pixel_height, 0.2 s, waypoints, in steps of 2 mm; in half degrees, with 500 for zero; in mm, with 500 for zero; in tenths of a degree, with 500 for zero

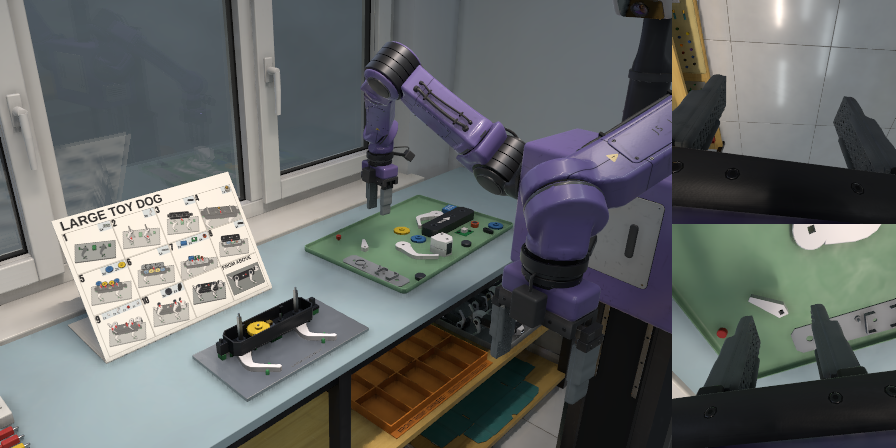R 109 613 1486, 0 100 -1, 58 -1 -82, 46. L 233 444 580, 0 100 0, 60 0 -80, 94. Base. Camera 1461, 0 41 91, 100 1 0

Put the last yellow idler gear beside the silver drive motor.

R391205411501502500500 L536365508500500500500
